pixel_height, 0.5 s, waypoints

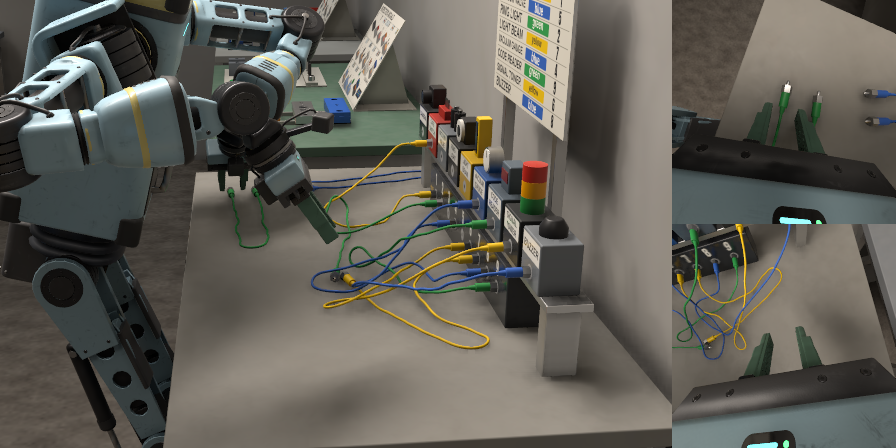R -12 457 1269, 55 83 4, 10 -1 -100, 33. L -220 611 1975, -11 83 54, 98 0 21, 33. Base. Camera 649, 0 33 94, 100 0 0

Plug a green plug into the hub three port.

R326227192 L231191014499503500500 B500500500
